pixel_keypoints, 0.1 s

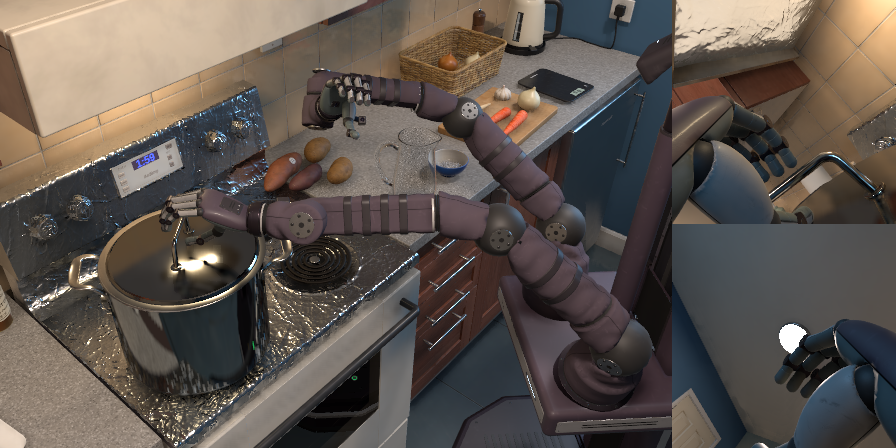R 48 -216 1415, 23 59 -77, 22 -80 -55, 60, tips 15 4 139, 21 79 140, 4 80 141, -13 80 136, -28 83 120. L -296 11 1330, -79 45 42, 60 70 38, 39, tips 15 -15 140, 21 -69 141, 4 -69 141, -13 -70 136, -28 -72 120. Camera 1130, -1 -79 -61

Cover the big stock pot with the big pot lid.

R508301500518364499527316501t500500500i501500500m500500500r500500500l500500500 L404452487369512491346477488t500501500i500500500m500500500r500500500
